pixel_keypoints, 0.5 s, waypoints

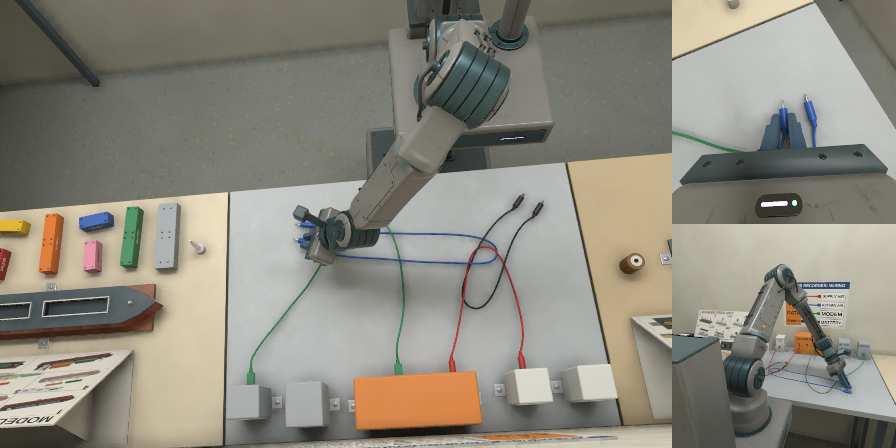R -63 39 1211, -46 13 88, 29 -91 29, 11. Base. Camera 1155, -10 -34 -94

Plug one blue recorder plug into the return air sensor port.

R498510478472528481474515478 B500500500
